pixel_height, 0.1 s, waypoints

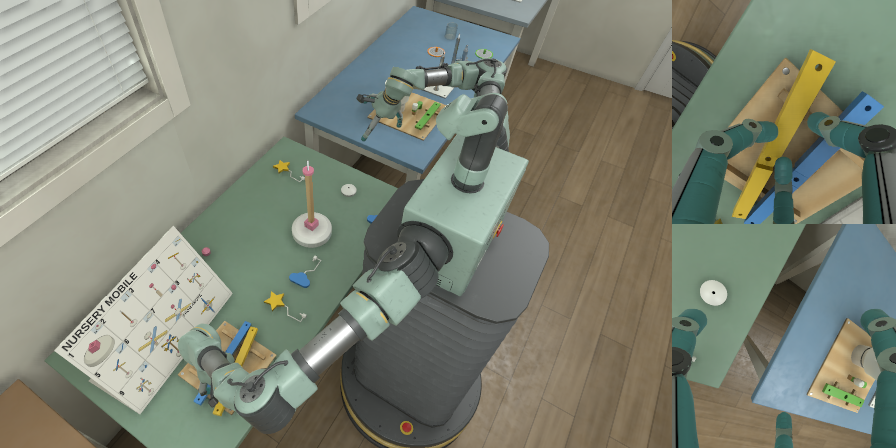R 141 1016 1238, -22 91 36, 53 -20 83, 142, tips 0 -82 147, 71 41 147, -71 41 147. L -290 1239 424, 8 100 -3, -78 5 -62, 38, tips 0 33 147, 13 -8 145, -28 -17 146. Base. Camera 1298, 0 79 62, 100 0 0

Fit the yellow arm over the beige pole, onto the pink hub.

R376120281 L227384036500501501498t500499500i499501499m500501500 B500500500
